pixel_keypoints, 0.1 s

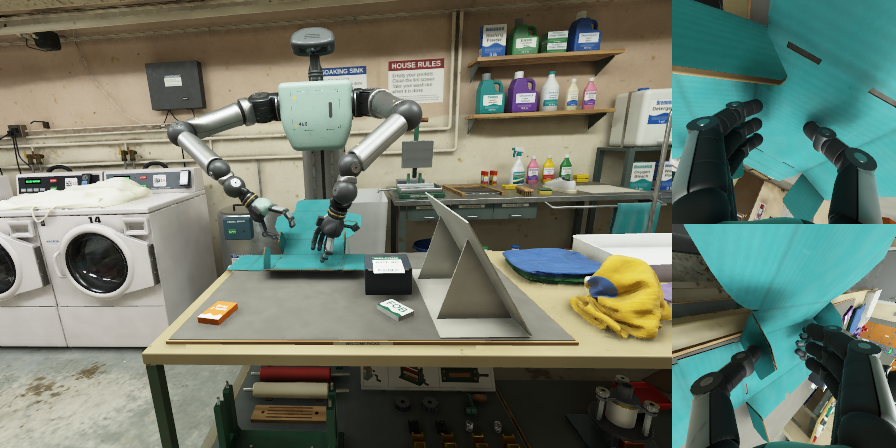R -184 23 1202, 75 66 8, 66 -74 -10, 51, tips 0 -36 145, 23 33 146, 0 33 146, -23 33 146. L -49 96 1129, -33 84 44, 19 51 -84, 47, tips 0 32 143, 23 -33 146, 0 -33 146, -23 -33 147. Base. Camera 1222, -4 -97 -24

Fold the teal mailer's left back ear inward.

R434474507451519505462502515t500501500i500499500m500500500r500500500 L497502500488558491483534510t500526501i500500500m500500500r500500500 B500500500
